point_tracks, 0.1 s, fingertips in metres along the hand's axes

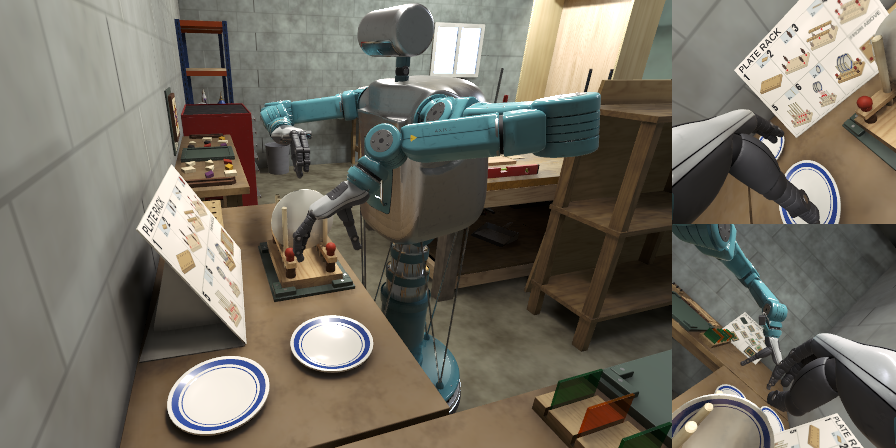R -84 -130 921, 19 96 -22, 28 -26 -92, 17, tips 15 31 124, 24 63 125, 6 63 125. L -14 48 749, -1 92 39, 95 -12 30, 96, tips 15 12 123, 21 -106 124, 4 -106 125. Base. Camera 516, 1 -92 -39
0: (291.5, 123.5, 0.946)
1: (298.3, 171.8, 0.938)
2: (301.4, 165.7, 0.904)
3 thumb: (0.015, 0.031, 0.124)
4 index: (0.024, 0.063, 0.125)
5 middle: (0.006, 0.063, 0.125)
10: (328.0, 188.7, 0.703)
11: (355.6, 243.7, 0.767)
12: (298.7, 251.7, 0.732)
13 thumb: (0.015, 0.012, 0.123)
14 index: (0.021, -0.106, 0.124)
15 middle: (0.004, -0.106, 0.125)
base: (0.000, 0.000, 0.000)

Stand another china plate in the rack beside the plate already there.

0: (291.4, 123.7, 0.947)
1: (298.3, 171.9, 0.937)
2: (301.4, 165.9, 0.904)
3 thumb: (0.015, 0.031, 0.125)
5 middle: (0.006, 0.062, 0.126)
10: (328.0, 188.2, 0.702)
11: (355.7, 243.1, 0.766)
12: (298.8, 251.3, 0.732)
